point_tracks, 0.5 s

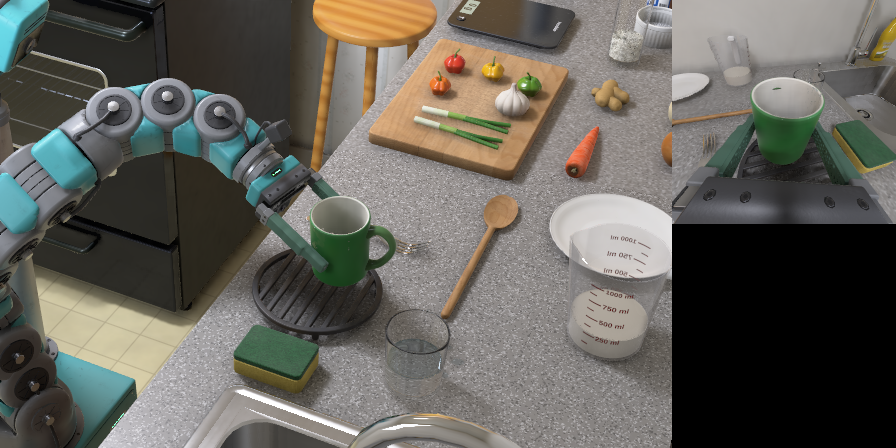R 6 28 1488, 71 67 -20, -65 51 -57, 76. Camera 1947, 4 -79 -62
0: (276.1, 183.6, 1.512)
1: (362.2, 225.4, 1.515)
2: (315.4, 263.2, 1.460)

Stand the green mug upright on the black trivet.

0: (259.8, 194.6, 1.542)
1: (338.5, 243.4, 1.536)
2: (293.3, 271.8, 1.486)
